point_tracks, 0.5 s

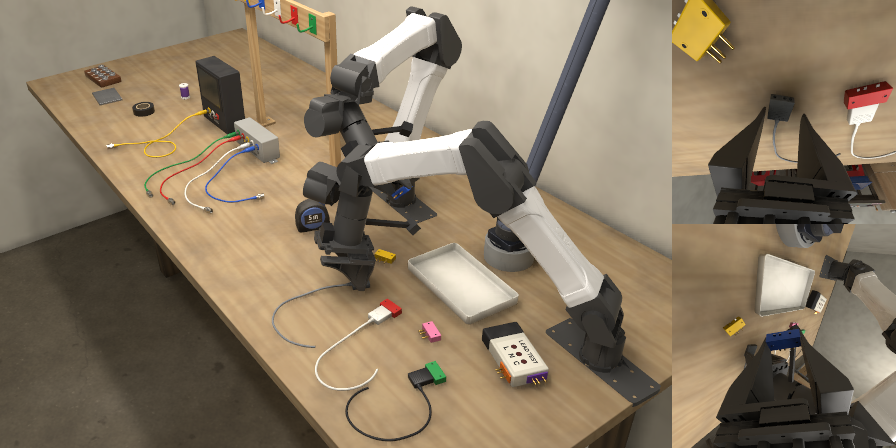R 128 -71 1410, 44 89 -15, 60 -41 -68, 39. L 46 106 1383, -18 86 48, 18 51 -84, 46. Camera 888, -4 -83 -56
0: (372.6, 134.5, 1.428)
1: (389.8, 193.7, 1.431)
2: (409.6, 180.4, 1.390)
10: (371.3, 224.6, 1.325)
11: (362.3, 287.5, 1.355)
12: (355.1, 267.9, 1.410)

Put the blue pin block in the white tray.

0: (378.5, 139.3, 1.394)
1: (392.0, 198.9, 1.422)
2: (412.0, 192.2, 1.392)
10: (382.2, 202.1, 1.259)
11: (373.6, 268.6, 1.291)
12: (364.8, 248.5, 1.345)
